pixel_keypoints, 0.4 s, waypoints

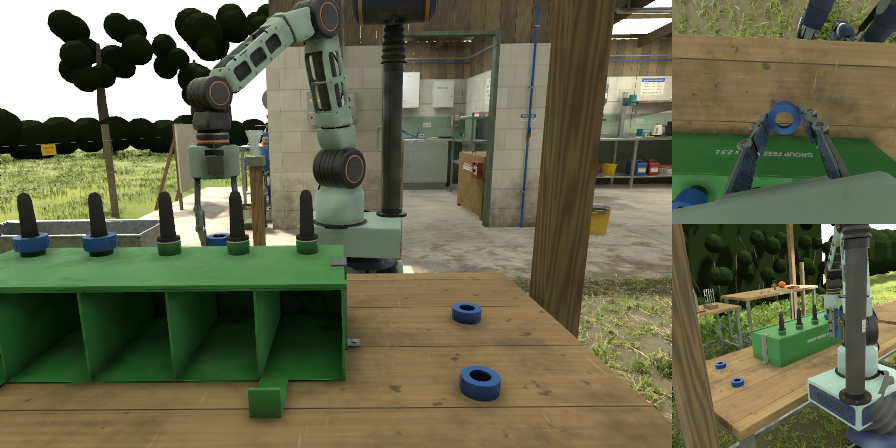R -243 21 919, 1 98 21, 96 -7 28, 49. Base. Camera 350, -1 -98 -21

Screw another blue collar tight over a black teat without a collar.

R358364417353463397372456441 B500500500
